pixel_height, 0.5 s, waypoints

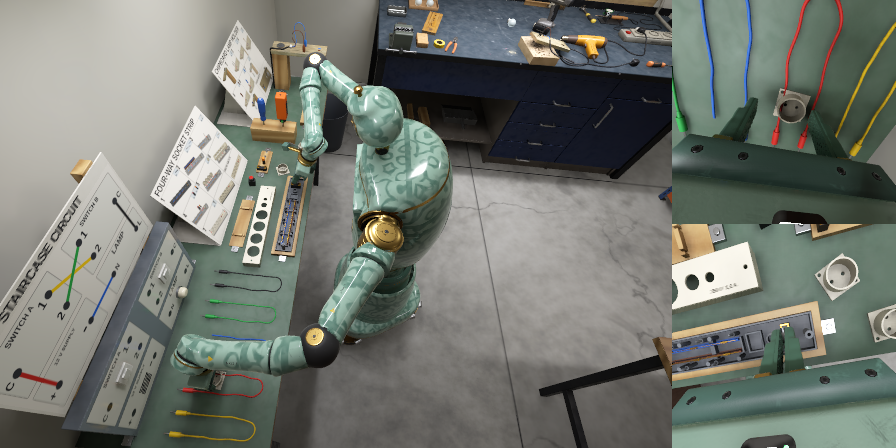R -104 1025 894, -36 93 3, 8 0 100, 5. L -277 1033 189, 1 100 1, -13 1 -99, 67. Base. Camera 1085, 5 83 56, 100 -6 0

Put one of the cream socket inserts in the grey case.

R294178059500500500495 L211377051499502501500 B500500500
